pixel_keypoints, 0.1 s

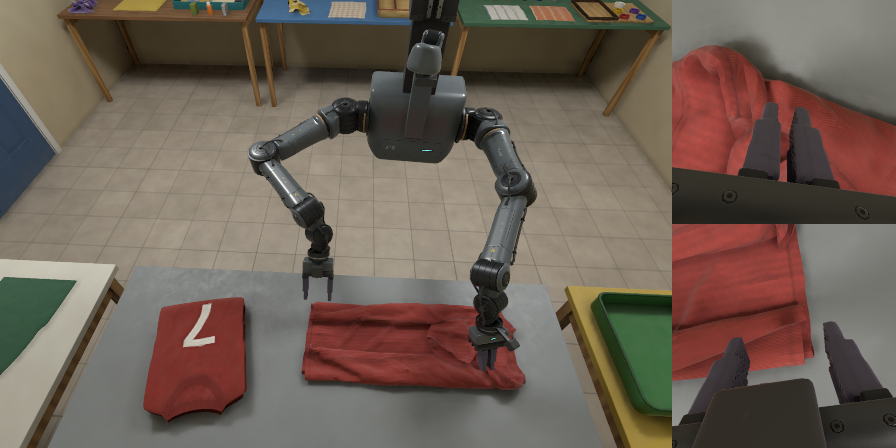R -59 231 1204, -3 97 24, -100 -4 4, 66. L 431 403 1068, 8 93 35, -99 13 -11, 13. Base. Camera 1937, 0 -65 -76

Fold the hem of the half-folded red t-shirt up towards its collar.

R482552500 L647656503640710502650707502 B500500500
